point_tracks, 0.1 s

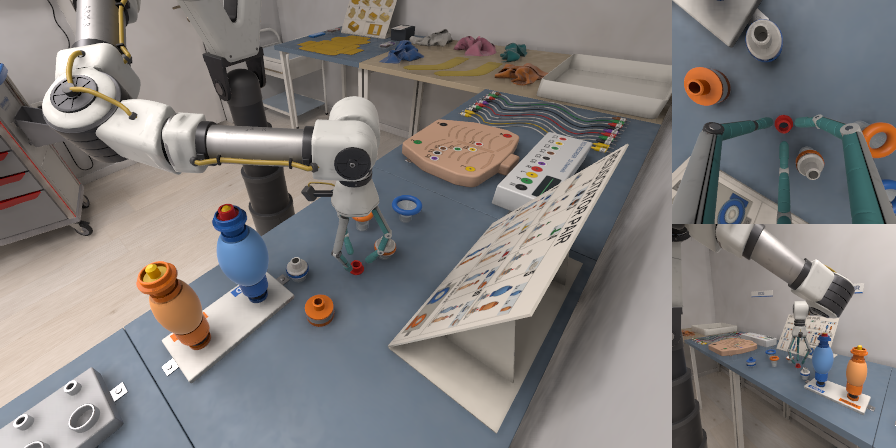R 42 73 671, 6 74 67, 57 -57 59, 38, tips 0 -26 200, 22 13 199, -22 13 199. Base. Camera 540, -6 -74 -67
0: (354.2, 214.2, 0.591)
1: (347.6, 266.4, 0.654)
2: (362.2, 248.9, 0.688)
3: (0.000, -0.026, 0.200)
4: (0.022, 0.013, 0.199)
5: (-0.022, 0.013, 0.199)
base: (0.000, 0.000, 0.000)

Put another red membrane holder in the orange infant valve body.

0: (353.8, 215.4, 0.593)
1: (347.5, 267.3, 0.656)
2: (362.1, 249.9, 0.690)
4: (0.022, 0.012, 0.199)
5: (-0.021, 0.013, 0.199)
